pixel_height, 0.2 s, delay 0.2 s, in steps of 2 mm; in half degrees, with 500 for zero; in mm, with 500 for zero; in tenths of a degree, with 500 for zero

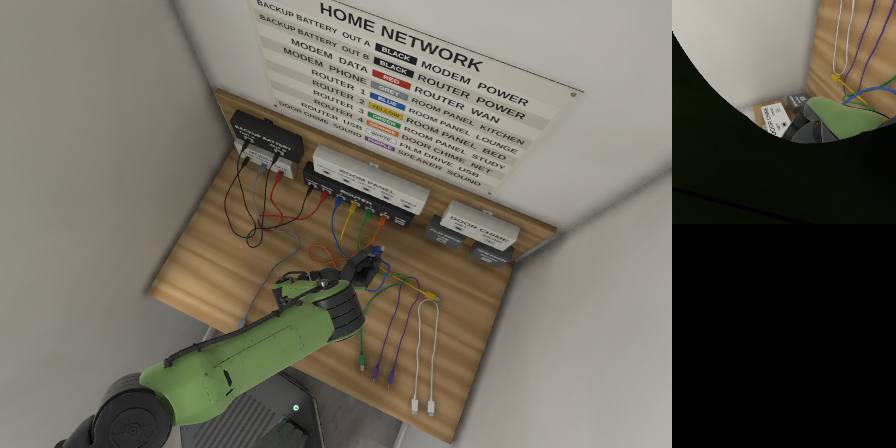R 82 1012 261, 58 -47 67, 77 57 -27, 1, tips 14 33 124, 17 55 124, 6 45 63, -10 43 56. Base. Camera 2063, -1 95 31, 100 1 0

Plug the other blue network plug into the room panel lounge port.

R373252525500500500499t505530487i504475487m500500500r500500500 B500500526
